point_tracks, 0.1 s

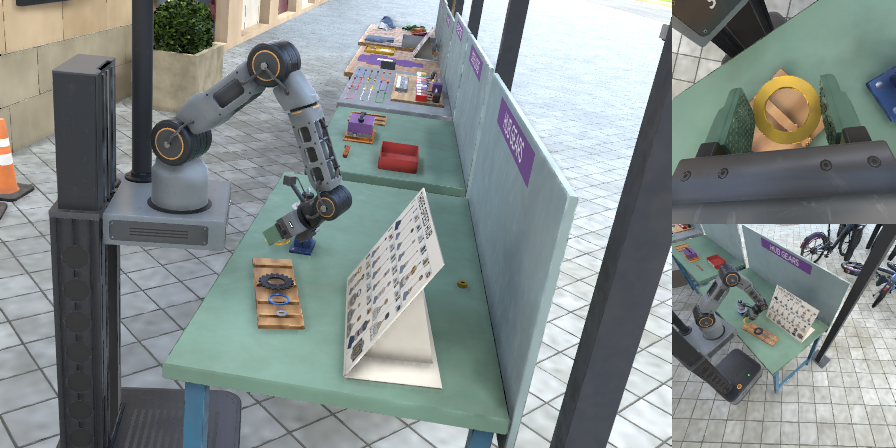R -143 21 1697, -72 38 58, 51 -27 81, 59. Base. Camera 1617, 11 -92 -37
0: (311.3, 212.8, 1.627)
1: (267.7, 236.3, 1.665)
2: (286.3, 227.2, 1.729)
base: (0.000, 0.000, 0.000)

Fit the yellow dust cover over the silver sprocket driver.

0: (317.7, 192.1, 1.632)
1: (274.6, 215.5, 1.671)
2: (291.9, 207.7, 1.732)
